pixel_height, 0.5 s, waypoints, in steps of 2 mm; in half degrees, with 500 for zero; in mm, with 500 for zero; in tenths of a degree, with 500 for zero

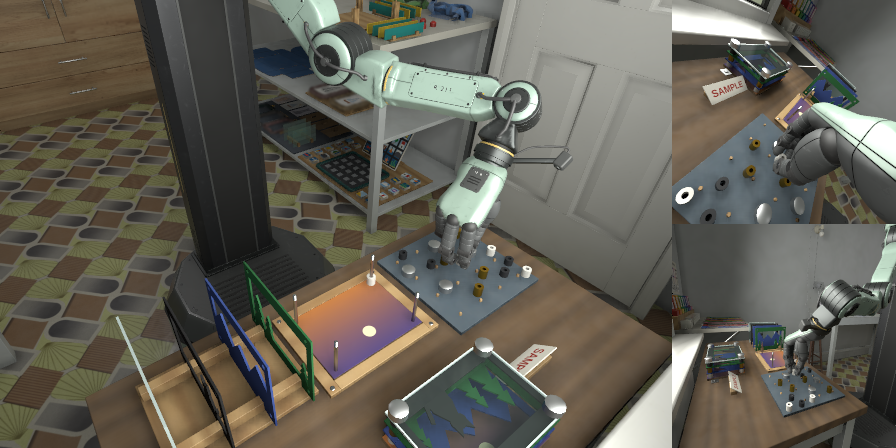R 229 522 591, 0 100 0, -69 0 -72, 5, tips 20 45 148, 31 68 150, 8 69 150, -14 50 68. Base. Camera 1304, 0 61 79, 100 -1 0

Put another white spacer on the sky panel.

R432266412500500501495t500512497i499494497m500495498r500502500 B500500499
